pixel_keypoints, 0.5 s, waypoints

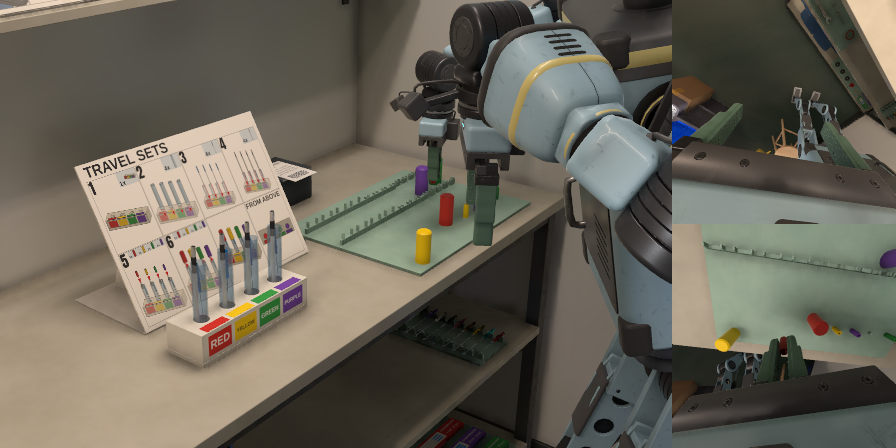R 196 -102 1908, -1 92 40, 28 -38 88, 11. L 165 -12 1102, -1 92 40, 6 -39 92, 110. Base. Camera 807, 1 -92 -40

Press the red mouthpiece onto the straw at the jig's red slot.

R542334416540429420542424416 L648334500
